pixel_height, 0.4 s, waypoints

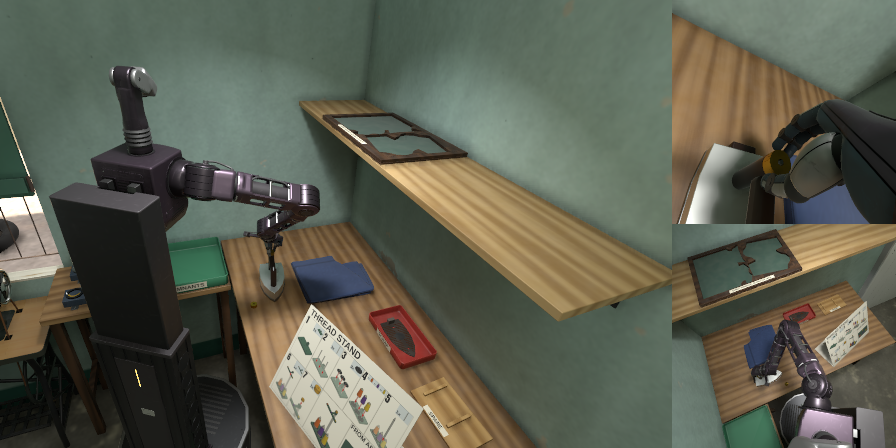R -197 911 1261, 0 100 0, 17 0 99, 24, tips 13 21 105, 20 57 105, 5 58 106, -8 35 47, -19 36 42. Base. Camera 1048, 4 51 86, 100 -8 0

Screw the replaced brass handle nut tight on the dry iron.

R270251137500395500507t500497500i500505500m500504500r500499507l501497505 B500500500
